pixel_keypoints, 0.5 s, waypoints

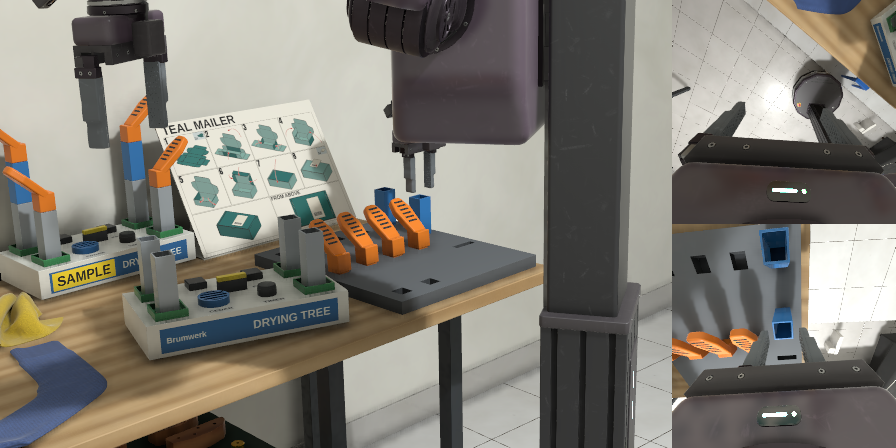R 173 -82 2122, 4 96 27, 75 -21 63, 43. L -225 -106 1123, 5 96 26, 36 -26 90, 110. Base. Camera 616, -4 -96 -26

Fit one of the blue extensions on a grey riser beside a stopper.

R581393506 L283187500 B500500500
